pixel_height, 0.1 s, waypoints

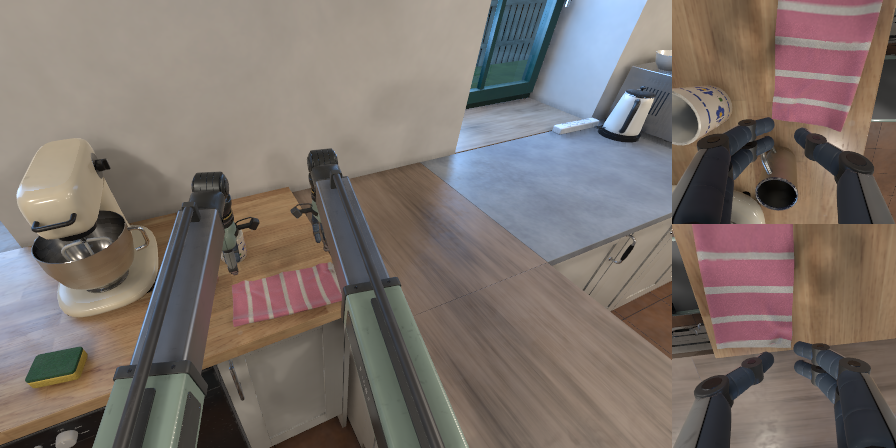R -32 636 708, 0 100 0, -34 0 94, 21, tips 0 -20 146, 12 19 146, -12 19 147. L -261 634 620, -1 100 7, 33 7 -94, 21, tips 0 20 146, 12 -18 146, -12 -18 146. Camera 745, 0 63 78, 100 0 0

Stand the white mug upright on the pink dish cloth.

R318240111500505507517t500488500i500512500m500512500 L228262119500500500517t500512500i500488500m500488500
